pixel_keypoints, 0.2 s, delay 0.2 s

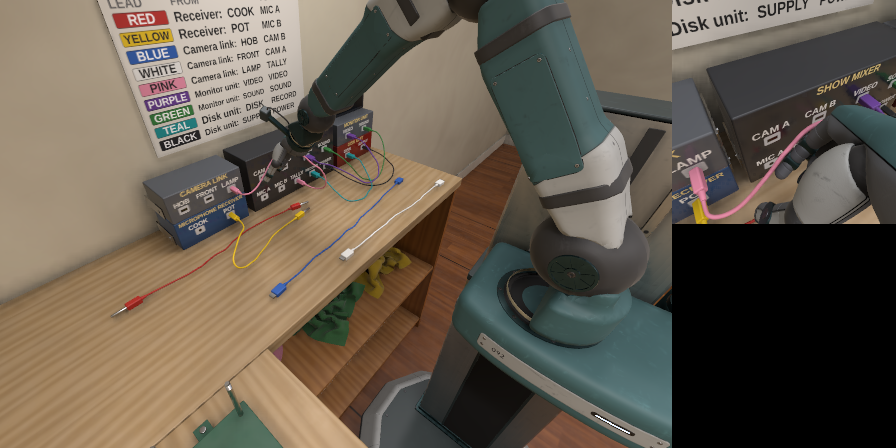R -168 -122 792, -58 73 35, 2 -41 91, 15, tips 15 26 124, 15 68 125, 6 44 74. Base. Camera 540, 0 -79 -62

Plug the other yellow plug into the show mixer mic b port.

R448352493443425524440418509t500500500i500500500m500500500 B500500500
